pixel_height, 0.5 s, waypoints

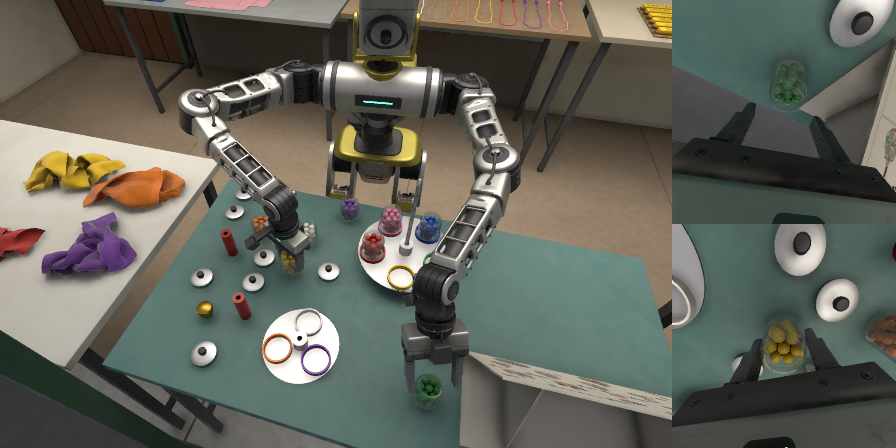R -129 788 555, 0 100 0, -74 0 67, 56. L 173 735 233, 5 87 -50, 99 0 11, 77. Base. Camera 832, -1 76 65, 100 2 0

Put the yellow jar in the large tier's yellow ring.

R290256058500499500492 L432374099 B500500500
